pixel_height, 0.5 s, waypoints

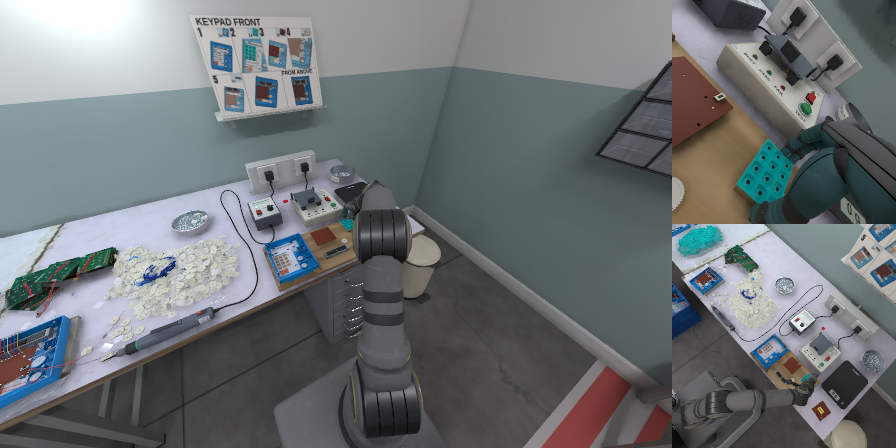R 55 552 644, 0 100 0, -47 0 88, 54, tips 13 5 104, 17 72 105, 4 72 105. Base. Head -29 41. Camera 580, 0 66 76, 100 0 0

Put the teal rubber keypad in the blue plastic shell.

R348216059500500500485t500505500i500497500m500497500 B500500500
